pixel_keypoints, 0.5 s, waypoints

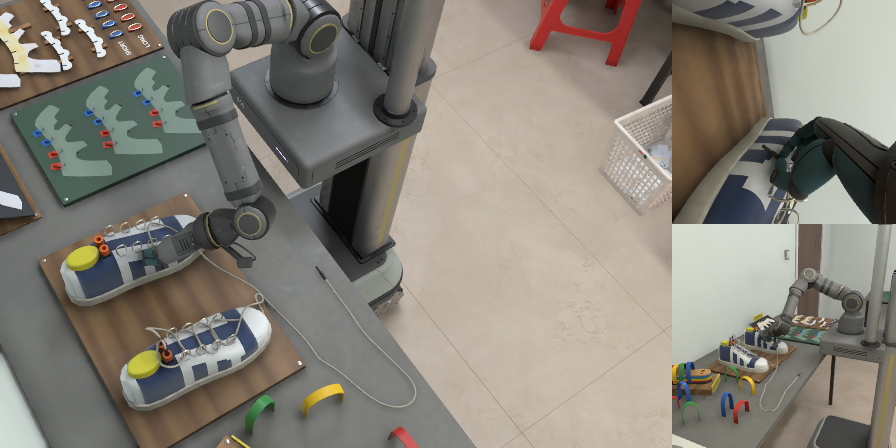R -325 53 1402, -61 8 79, -72 35 -60, 0, tips 14 32 91, 16 46 92, 5 36 62. Base. Camera 2103, 9 -55 -83

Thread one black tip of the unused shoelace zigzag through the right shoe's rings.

R346525481328544485318550486t501505496i501494496m500500495 B500500500
